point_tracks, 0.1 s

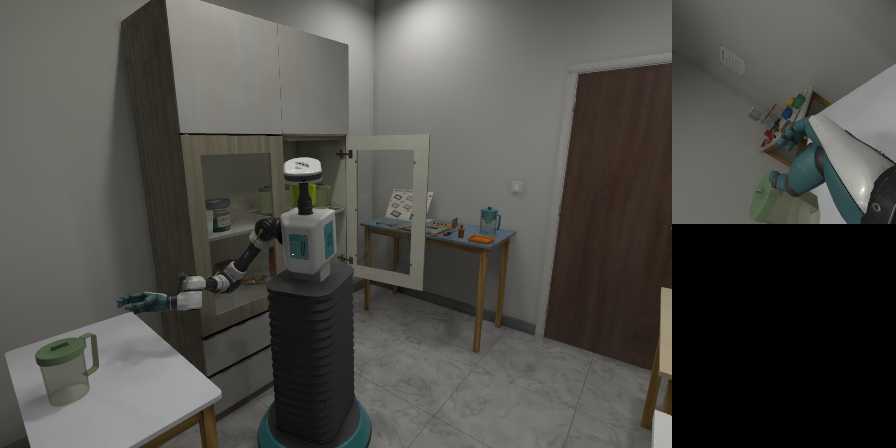R -753 289 1244, -57 10 -81, -82 -12 56, 40, tips 15 19 124, 24 74 126, 6 74 125, -10 40 66, -21 39 60. Base. Camera 1558, -1 -97 -23
0: (157.3, 294.9, 1.341)
1: (128.1, 306.2, 1.227)
2: (120.2, 302.0, 1.260)
3: (0.015, 0.019, 0.124)
4: (0.024, 0.074, 0.126)
5: (0.006, 0.074, 0.125)
6: (-0.010, 0.040, 0.066)
7: (-0.021, 0.039, 0.060)
base: (0.000, 0.000, 0.000)

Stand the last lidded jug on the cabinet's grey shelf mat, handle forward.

0: (153.8, 297.5, 1.348)
1: (125.9, 309.4, 1.231)
2: (116.6, 305.1, 1.265)
3: (0.015, 0.017, 0.124)
4: (0.024, 0.077, 0.126)
5: (0.006, 0.076, 0.125)
6: (-0.010, 0.041, 0.065)
7: (-0.021, 0.039, 0.059)
